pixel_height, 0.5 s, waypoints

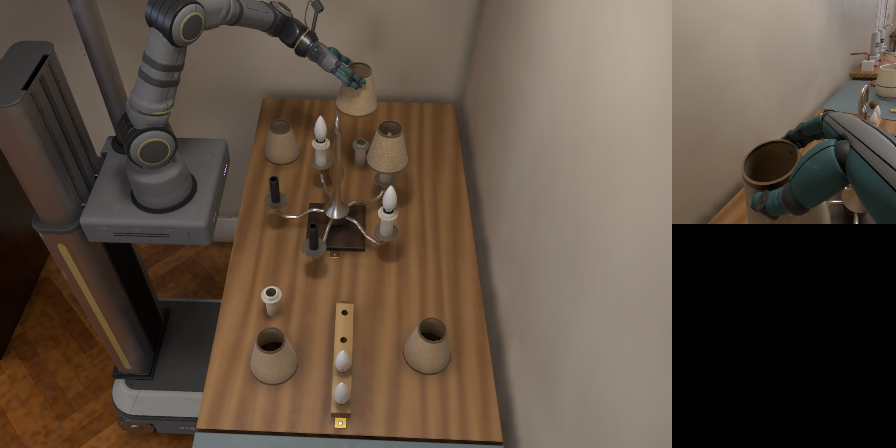R 50 811 1174, 79 57 21, 25 0 -97, 60, tips 13 8 104, 17 81 106, 3 80 105. Base. Camera 1165, 0 76 65, 100 -1 0

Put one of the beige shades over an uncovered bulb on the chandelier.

R317080354500513500485t499507500i500501500m500494500 B500500500
